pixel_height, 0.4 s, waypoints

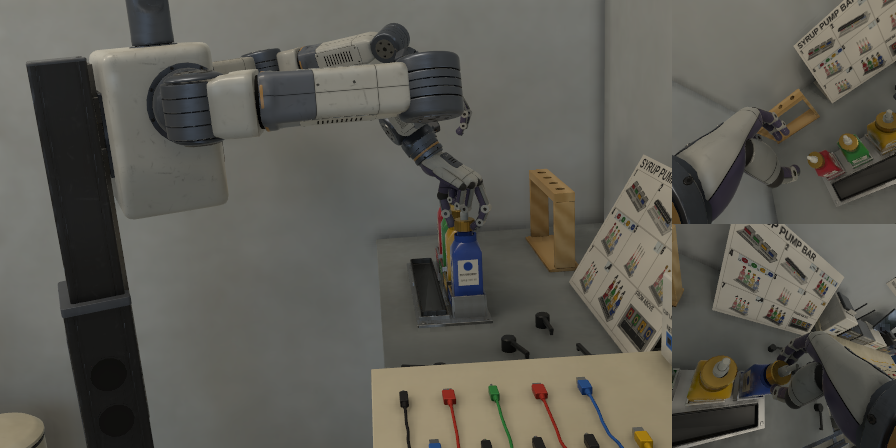R 209 398 1427, 0 100 0, 88 0 -48, 34, tips 15 23 124, 24 72 126, 6 70 125, -10 43 56, -22 42 51. L 216 263 1697, 0 100 0, -100 0 3, 49, tips 16 -15 124, 24 -79 125, 6 -79 126, -10 -41 66, -21 -39 60. Base. Camera 587, -2 26 97, 100 9 0

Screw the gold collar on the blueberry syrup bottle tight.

R463220189500407500514t500493500i500506500m500509500r500499506l500499503 L444129323500500500499t500500500i500500500m500500500r500500499l500500500 B500500500
